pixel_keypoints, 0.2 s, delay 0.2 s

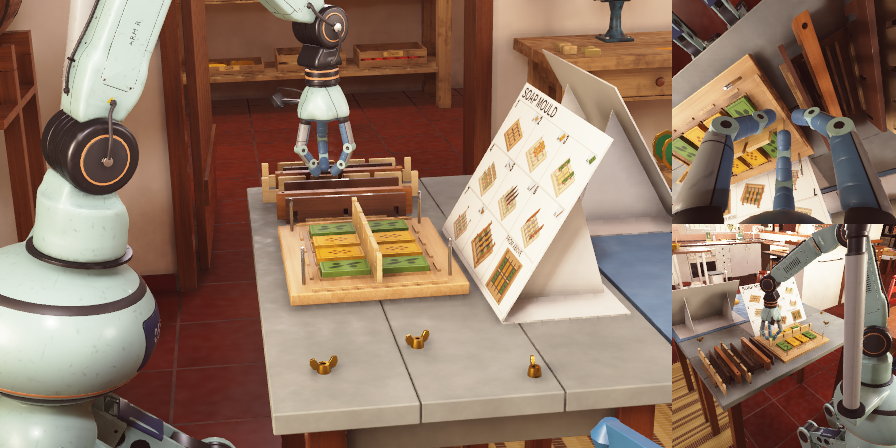R -19 -102 1913, 3 95 31, 81 -21 54, 21, tips 0 -19 147, 16 9 146, -16 9 146. Base. Camera 622, -3 -95 -31

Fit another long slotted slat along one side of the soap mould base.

R486315500478418499500410500t500500500i500500500m500500500 B481531501
